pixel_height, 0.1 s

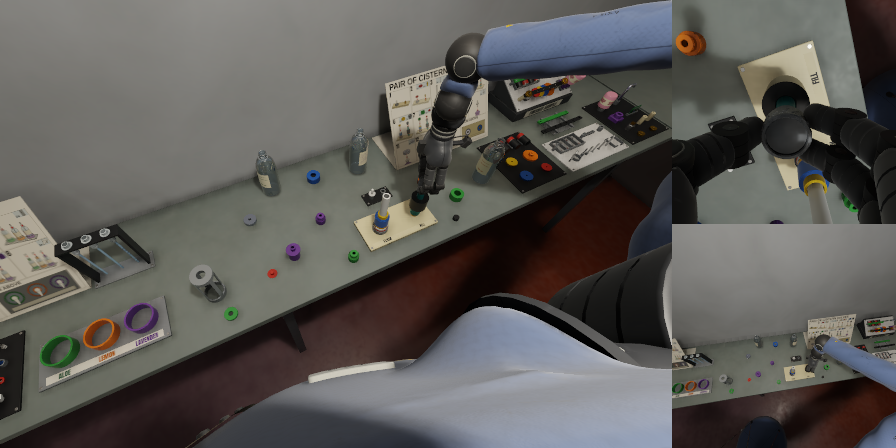R 254 713 610, -1 100 0, 6 0 -100, 26, tips 0 -25 177, 15 24 178, -15 22 178. Base. Head -21 57. Camera 890, 0 84 54, 100 0 0

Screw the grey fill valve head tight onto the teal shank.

R424180179500548500485t500527489i500479493m500482493 B500500500 E501500
